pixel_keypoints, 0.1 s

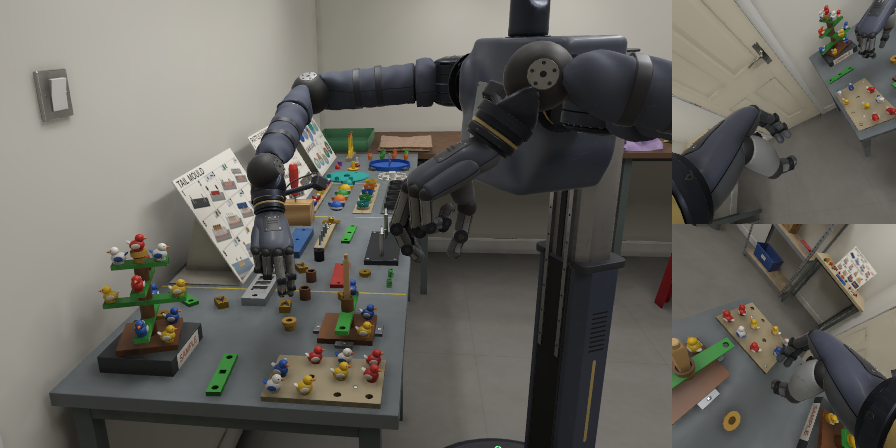R -96 114 1067, 4 95 31, 17 30 -94, 27, tips 15 26 124, 23 67 125, 7 68 125, -10 41 66, -21 39 60. L 118 28 682, 4 95 31, 100 -4 -1, 28, tips 14 -25 125, 23 -68 125, 6 -68 125, -10 -40 66, -21 -39 60. Base. Camera 1374, -3 -95 -31

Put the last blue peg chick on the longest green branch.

R441525468446609472444627465t500500500i500501500m500500500r500500500l500500500 L600386500619533500576535500t500500500i501500501m500501500r500500500l499500499 B500500500
